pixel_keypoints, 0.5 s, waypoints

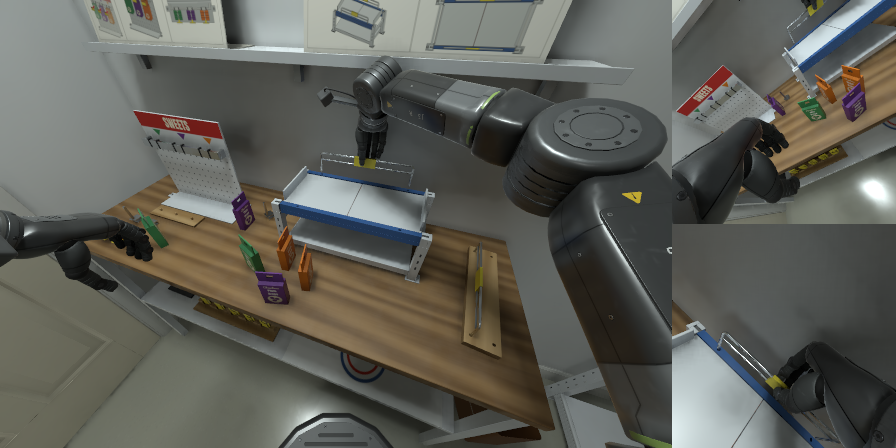R 73 -179 618, -1 74 67, 13 -67 73, 2, tips 15 37 124, 21 55 126, 4 53 125, -13 50 122, -28 52 109. L -350 74 374, 0 73 68, -26 66 -70, 46, tips 15 -17 124, 21 -77 125, 4 -77 125, -12 -78 122, -27 -80 109. Base. Head 0 37. Camera 521, 0 -73 -68

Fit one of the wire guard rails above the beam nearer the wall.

R530336509525407512525403502t501511496i499493498m500499499r500498499l501501500 L233484499271592495309541504t500500500m500500500r500500500l500500500 B500501501 E500500
